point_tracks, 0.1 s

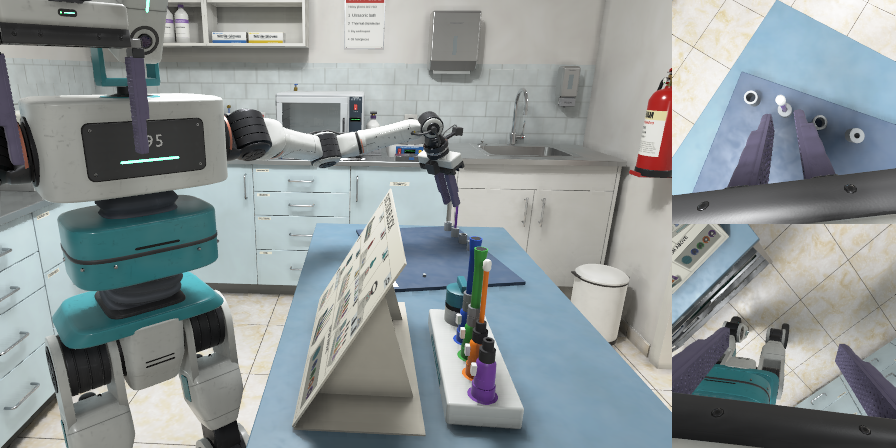R -311 -93 592, -1 95 30, -78 18 -59, 128. L 349 -70 1458, 35 78 51, 59 24 -77, 25. Base. Camera 495, 1 -95 -30
0: (66.6, 43.3, 0.556)
1: (143.6, 142.5, 0.636)
2: (10.9, 153.0, 0.548)
10: (440.9, 166.3, 1.396)
11: (456.1, 201.3, 1.441)
12: (444.5, 198.2, 1.476)
base: (0.000, 0.000, 0.000)

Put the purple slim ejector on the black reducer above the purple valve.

0: (66.9, 43.4, 0.556)
1: (143.8, 142.6, 0.636)
2: (11.1, 153.0, 0.548)
10: (442.6, 172.6, 1.408)
11: (457.6, 207.2, 1.452)
12: (446.0, 204.0, 1.487)
